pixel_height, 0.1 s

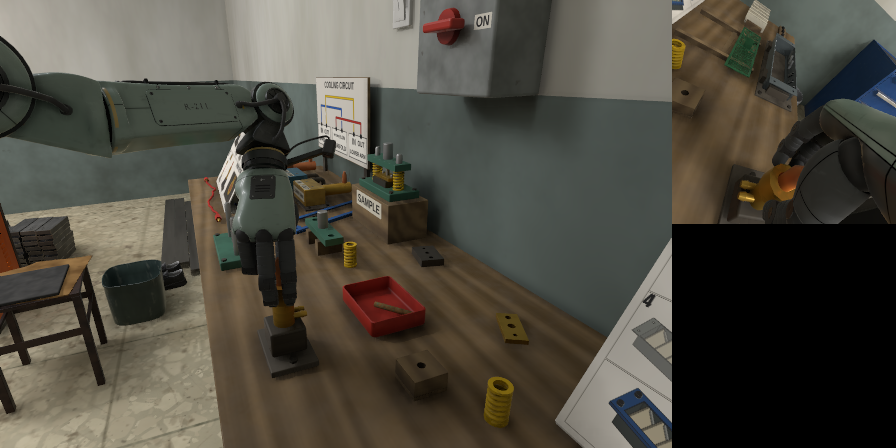R -85 283 510, 0 100 0, 4 0 -100, 38, tips 18 27 148, 31 84 150, 8 85 150, -13 52 68. Camera 396, -1 35 94, 100 3 0

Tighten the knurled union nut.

R280283113500459500508t500496500i500503500m500505499r500498506
